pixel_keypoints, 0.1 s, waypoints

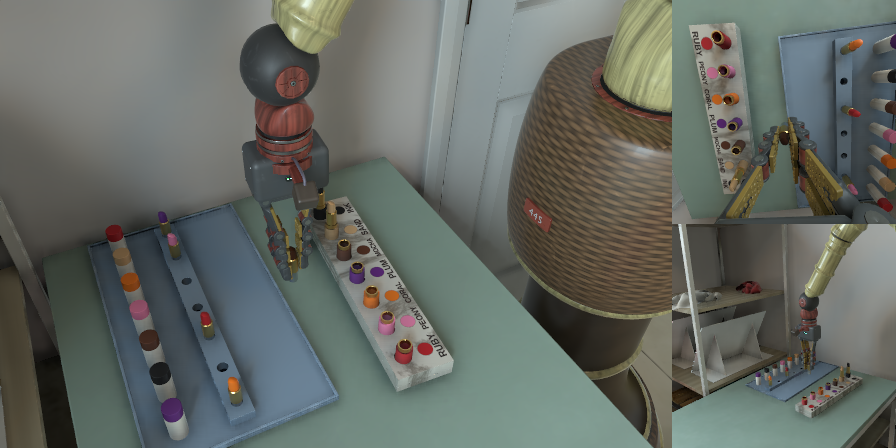R -58 43 834, 0 75 66, -93 24 -27, 13. Base. Camera 1480, 0 -74 -67

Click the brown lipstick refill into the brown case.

R500391565507492558493497563 B500500500
